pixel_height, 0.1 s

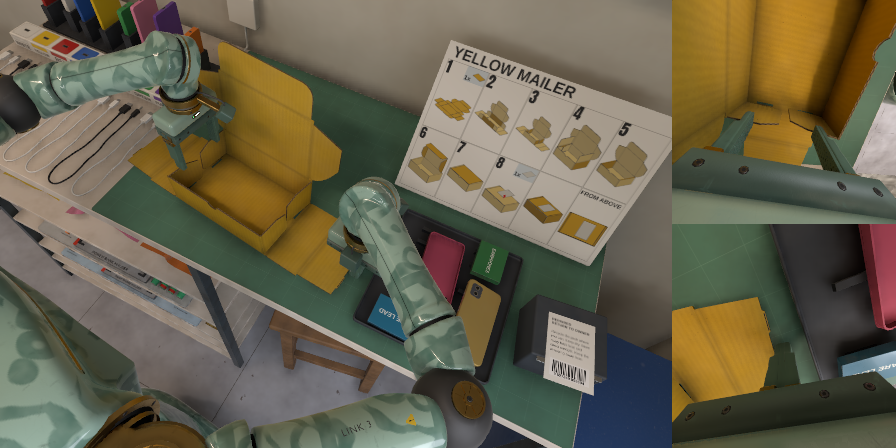R 89 735 368, 1 100 0, 83 -1 -56, 0. L -226 665 587, 0 100 2, -57 1 -82, 81. Base. Camera 747, 6 84 54, 100 -7 0

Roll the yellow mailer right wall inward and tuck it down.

R355269010500496500500 L198153067499500500501 B500500500
